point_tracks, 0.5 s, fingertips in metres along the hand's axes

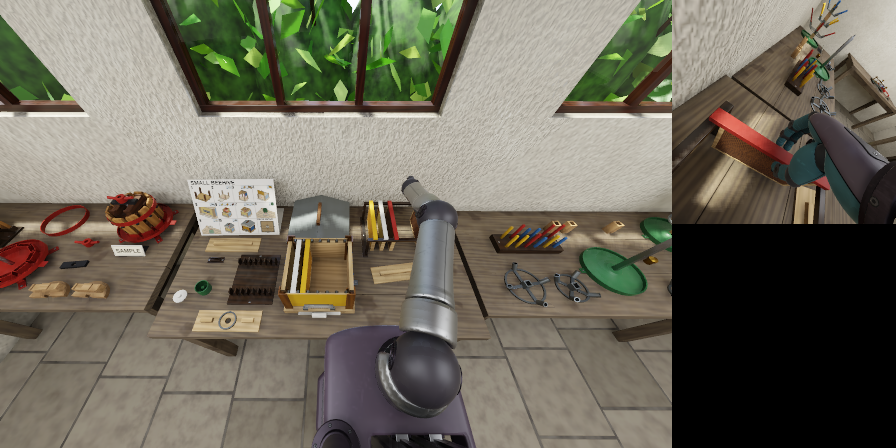R 420 -30 1087, 0 61 79, 100 1 0, 24, tips 15 27 125, 24 66 125, 7 67 125, -10 40 66, -21 39 60. Base. Head 0 52. Camera 1759, 0 -61 -79
0: (429.9, 199.5, 0.992)
1: (416.9, 216.7, 1.087)
2: (426.1, 216.8, 1.087)
3 thumb: (0.015, 0.027, 0.125)
4 index: (0.024, 0.066, 0.125)
5 middle: (0.007, 0.067, 0.125)
6 ring: (-0.010, 0.040, 0.066)
7 little: (-0.021, 0.039, 0.060)
base: (0.000, 0.000, 0.000)
head: (0.000, 0.908)

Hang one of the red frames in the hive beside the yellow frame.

0: (429.8, 200.1, 0.994)
1: (417.9, 217.2, 1.089)
2: (425.0, 217.3, 1.089)
3 thumb: (0.015, 0.033, 0.125)
4 index: (0.024, 0.062, 0.125)
5 middle: (0.007, 0.062, 0.125)
